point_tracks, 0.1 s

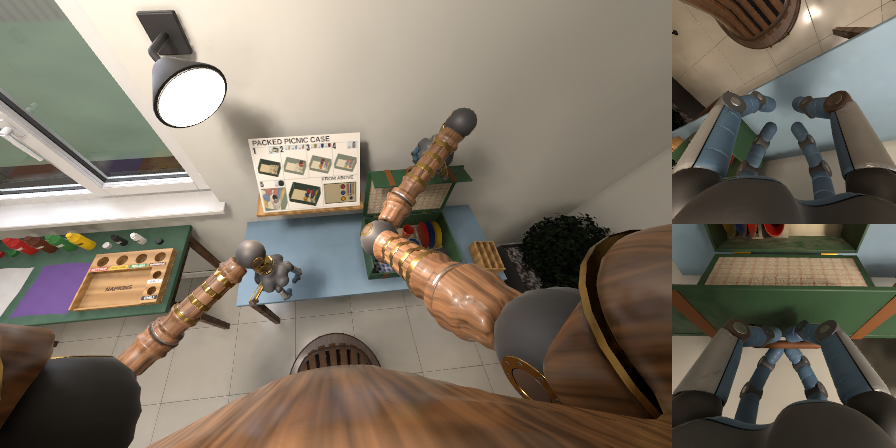R 357 -237 932, -3 21 98, -77 -62 11, 14, tips 0 -19 176, 17 -2 175, -2 15 174, -15 1 173. L -192 230 870, 17 51 84, -92 40 -5, 40, tips 0 30 179, 29 0 179, 0 -29 179, -29 0 179. Base. Camera 1145, 0 -54 -84
0: (434.1, 151.1, 0.814)
1: (424.2, 168.6, 0.930)
2: (417.4, 163.7, 0.934)
3: (0.000, -0.019, 0.176)
4: (0.017, -0.002, 0.175)
5: (-0.002, 0.015, 0.174)
6: (-0.015, 0.001, 0.173)
10: (273.1, 272.1, 0.769)
11: (278.5, 285.5, 0.868)
12: (292.8, 279.1, 0.872)
13: (0.000, 0.030, 0.179)
14: (0.029, 0.000, 0.179)
15: (0.000, -0.029, 0.179)
16: (-0.029, 0.000, 0.179)
base: (0.000, 0.000, 0.000)

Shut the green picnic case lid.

0: (435.2, 152.2, 0.809)
1: (423.3, 168.3, 0.925)
2: (419.4, 165.3, 0.927)
3: (-0.001, -0.007, 0.169)
4: (0.003, 0.010, 0.166)
5: (0.010, 0.001, 0.165)
6: (-0.005, -0.011, 0.166)
14: (0.030, 0.000, 0.179)
15: (0.000, -0.030, 0.179)
